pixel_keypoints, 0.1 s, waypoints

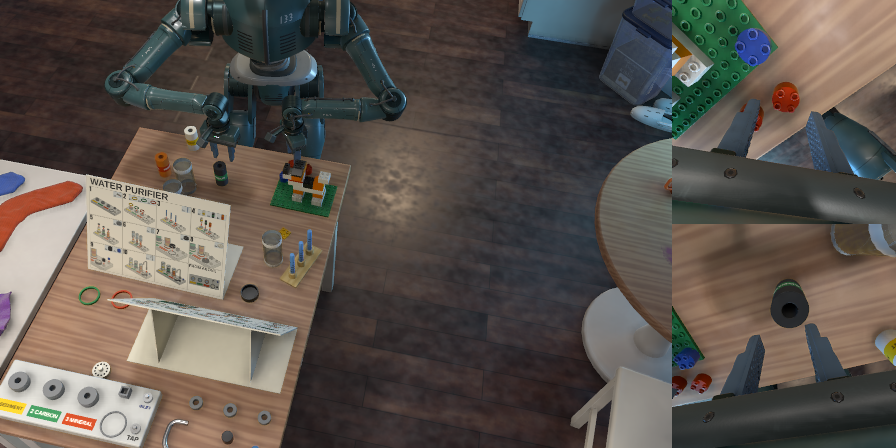R -352 -215 1936, -3 59 81, -96 -23 13, 42. L -138 -225 2016, -3 58 81, -41 -75 52, 48. Base. Camera 1567, 4 -58 -81

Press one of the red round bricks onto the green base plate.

R383356500 L456357500453386500461407500 B500500500
